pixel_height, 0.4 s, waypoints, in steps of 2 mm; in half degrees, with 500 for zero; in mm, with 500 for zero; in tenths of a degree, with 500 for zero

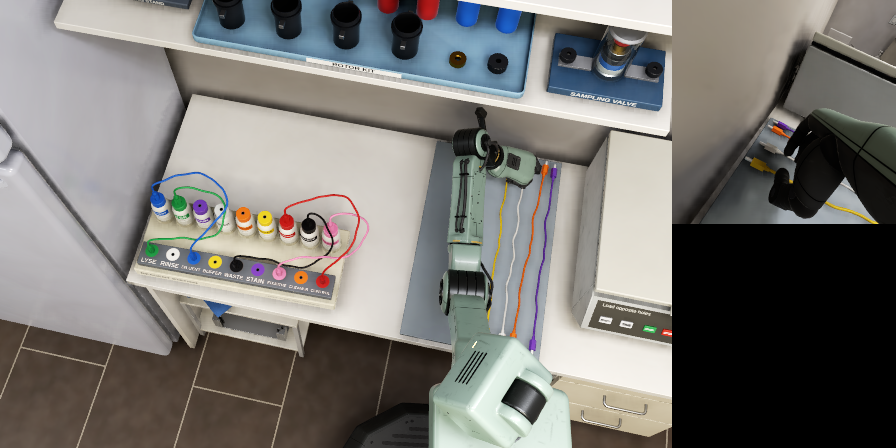R 417 1739 924, 5 97 24, 98 0 -22, 12, tips 22 34 128, 23 78 130, 8 53 90, -13 48 80. Base. Camera 2530, -2 91 41, 100 2 0

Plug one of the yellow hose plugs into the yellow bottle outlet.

R510164390501500500499t500500500i500500500m500500500r499500499 B500500500
